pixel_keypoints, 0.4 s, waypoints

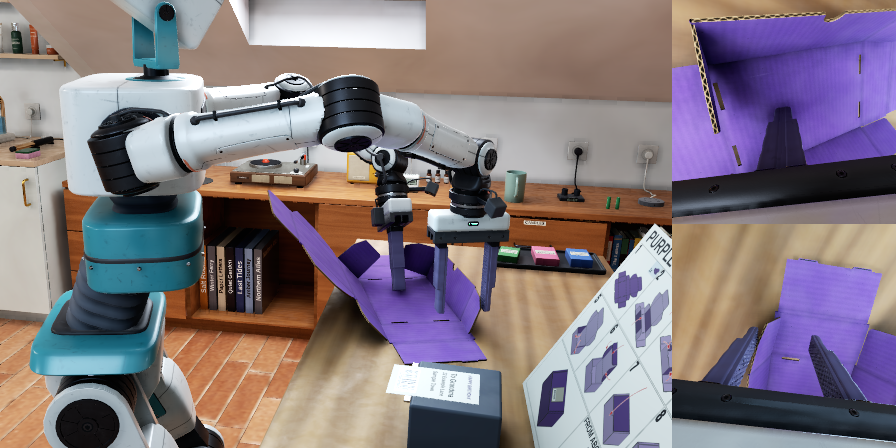R 220 139 1168, -1 96 28, -99 3 -14, 70. L 127 123 1362, 6 99 -16, 14 -17 -98, 0. Base. Camera 1350, 2 -96 -28

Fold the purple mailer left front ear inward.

R603506521621601520576604521 L556510502560596503558597503
